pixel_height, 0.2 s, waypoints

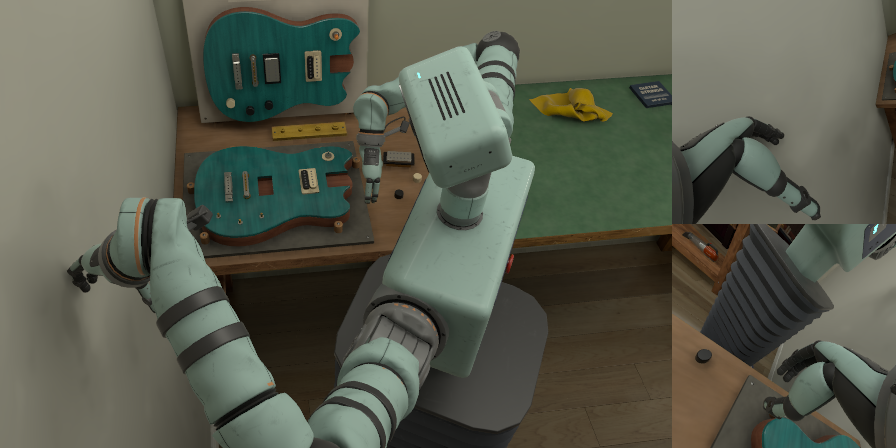R 104 1107 1037, -1 100 0, -8 0 -100, 32, tips 12 17 104, 18 62 105, 4 62 105. L -258 680 456, 0 100 0, 92 0 -39, 81, tips 13 10 103, 18 -89 104, 4 -90 105. Base. Camera 1223, 1 76 65, 100 -2 0

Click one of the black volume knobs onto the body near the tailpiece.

R392195117500484500501t500500500i500500500m500500500 L121292544500500500500m500500500 B500500500
